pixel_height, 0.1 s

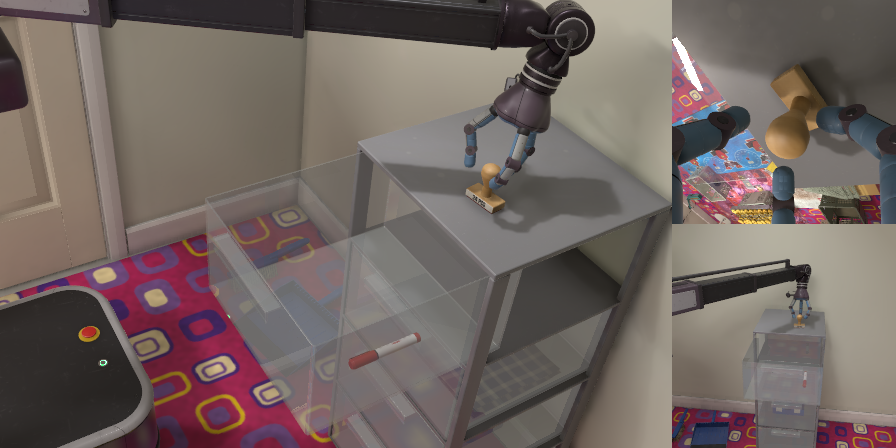R 300 748 1047, -29 94 -18, 85 17 -50, 54, tips 0 -36 147, 31 17 147, -30 17 147. Camera 1031, 4 64 77, 100 -7 0

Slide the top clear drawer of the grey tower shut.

R491170283500500500505t500498500i502501500m497502500
